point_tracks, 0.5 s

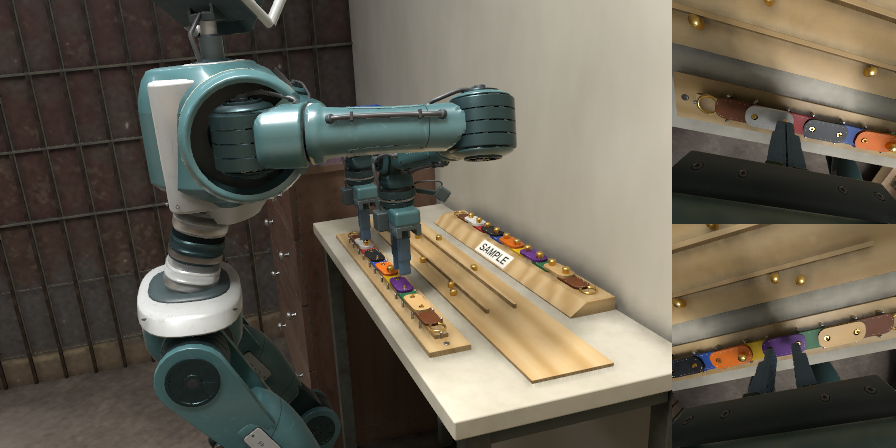R 125 78 1131, 10 95 29, 23 26 -94, 22. L 67 23 1360, 10 95 28, 23 25 -94, 0. Base. Camera 1283, -9 -95 -29
0: (396.6, 203.5, 1.096)
1: (397.2, 260.9, 1.151)
2: (404.7, 268.2, 1.111)
10: (359.7, 181.6, 1.326)
11: (365.6, 234.2, 1.350)
12: (363.2, 231.8, 1.369)
base: (0.000, 0.000, 0.000)

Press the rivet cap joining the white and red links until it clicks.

0: (396.6, 203.6, 1.096)
1: (397.2, 260.9, 1.151)
2: (404.6, 268.3, 1.111)
10: (360.0, 184.5, 1.328)
11: (365.9, 236.9, 1.352)
12: (363.4, 234.5, 1.371)
